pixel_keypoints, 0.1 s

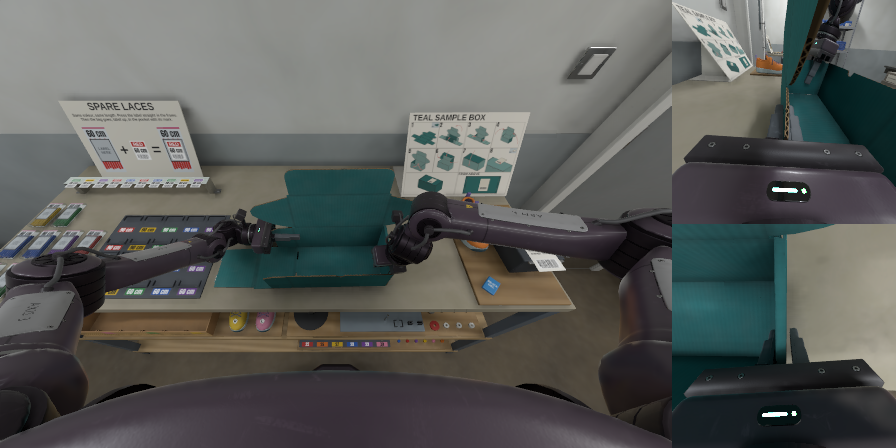R 146 110 653, -3 34 94, 99 -9 6, 16. L -122 34 687, 100 3 4, 0 81 -58, 3. Base. Head 0 52. Camera 1494, 0 -61 -79

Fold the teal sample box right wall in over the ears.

R564555479545551493554550492 L419513501458518506459513498 B500500500
